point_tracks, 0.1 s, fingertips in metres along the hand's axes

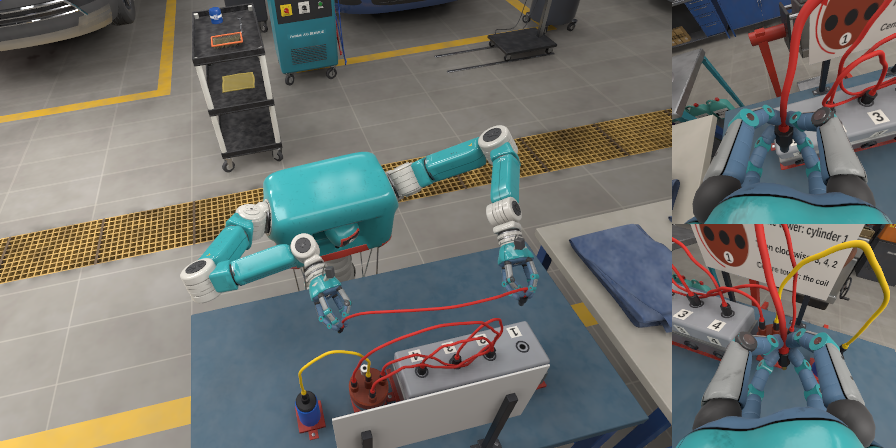R 13 243 1110, 43 83 -35, -77 54 33, 10, tips 0 -9 121, 10 0 121, 0 15 122, -15 0 122. L 463 171 1116, 11 94 -32, -83 -9 -55, 14, tips 0 9 120, 9 0 120, 0 -19 123, -19 0 122. Base. Camera 1213, -6 -69 -72
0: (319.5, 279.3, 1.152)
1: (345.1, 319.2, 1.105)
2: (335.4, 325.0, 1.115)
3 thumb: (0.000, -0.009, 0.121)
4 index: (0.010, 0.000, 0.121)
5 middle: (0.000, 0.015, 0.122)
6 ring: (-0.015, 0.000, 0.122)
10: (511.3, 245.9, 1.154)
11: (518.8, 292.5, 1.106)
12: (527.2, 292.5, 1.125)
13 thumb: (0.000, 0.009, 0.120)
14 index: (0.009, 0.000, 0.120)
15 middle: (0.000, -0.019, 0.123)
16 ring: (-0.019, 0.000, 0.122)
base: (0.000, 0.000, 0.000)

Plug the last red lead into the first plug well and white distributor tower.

0: (331.5, 287.8, 1.160)
1: (353.6, 328.8, 1.104)
2: (347.5, 332.6, 1.111)
3 thumb: (0.000, 0.016, 0.101)
4 index: (-0.026, 0.000, 0.087)
5 middle: (0.000, -0.025, 0.087)
6 ring: (0.025, 0.000, 0.087)
10: (511.9, 255.9, 1.155)
11: (525.2, 301.6, 1.101)
12: (529.6, 301.8, 1.114)
13 thumb: (0.000, -0.023, 0.088)
14 index: (-0.031, 0.000, 0.069)
15 middle: (0.000, 0.031, 0.063)
16 ring: (0.031, 0.000, 0.065)
